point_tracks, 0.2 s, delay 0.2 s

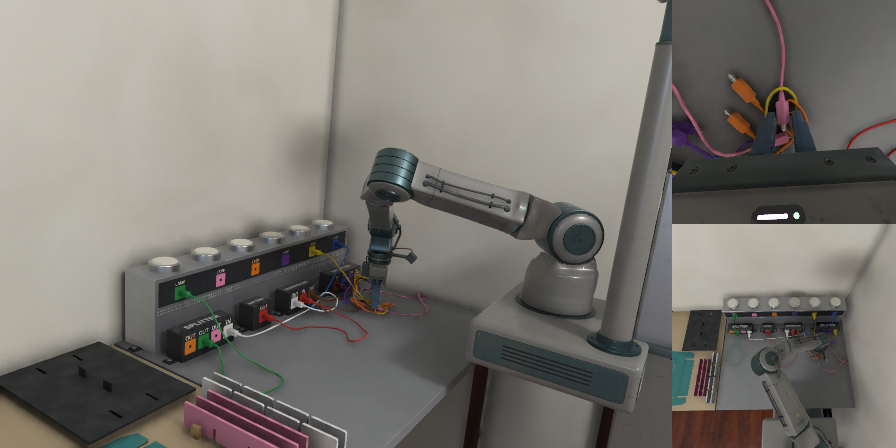R 107 220 1557, -9 97 22, -9 21 -97, 19. Camera 573, 8 -97 -22
0: (378.2, 260.7, 1.531)
1: (373.8, 299.6, 1.576)
2: (373.5, 304.5, 1.538)

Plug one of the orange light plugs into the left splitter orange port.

0: (379.8, 248.1, 1.524)
1: (375.3, 287.5, 1.570)
2: (375.0, 292.1, 1.532)
